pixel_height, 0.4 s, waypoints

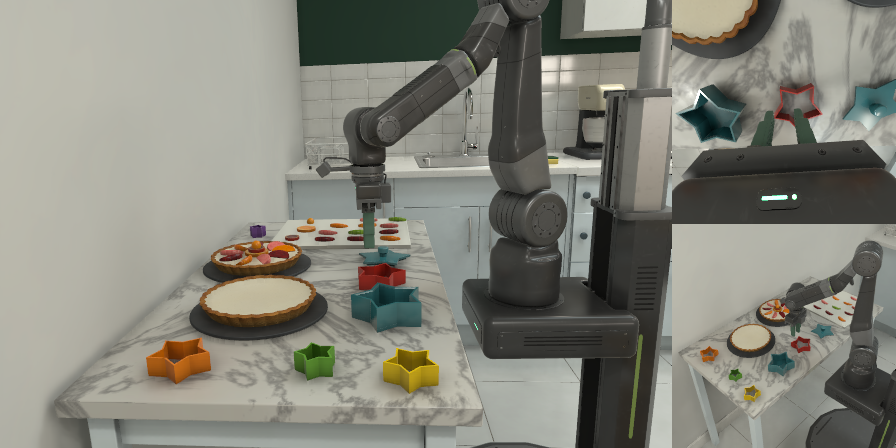R 57 276 1031, 0 100 0, 2 0 100, 28. Base. Camera 381, -1 23 97, 100 4 0

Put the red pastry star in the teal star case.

R372252071500499500500 B500500500
